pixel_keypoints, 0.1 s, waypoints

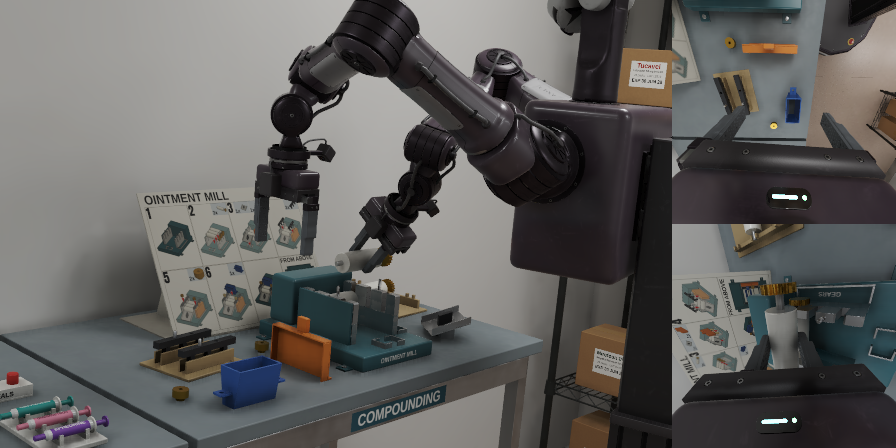R 52 67 1874, -50 67 55, 53 74 -43, 39. L -87 28 1563, -7 98 17, 66 18 -73, 110. Base. Camera 549, 8 -98 -17

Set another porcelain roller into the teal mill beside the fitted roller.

R552495490514544489529574490 L451416499472535499423513500 B500500500
